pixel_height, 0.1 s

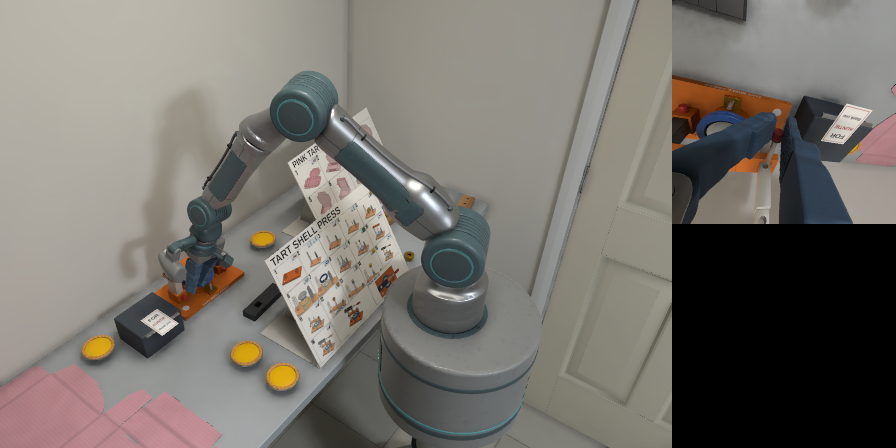R -364 1009 1082, -30 95 1, -57 -18 -80, 12. Base. Camera 1119, 0 60 80, 100 0 0

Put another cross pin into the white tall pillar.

R189284109500500500488
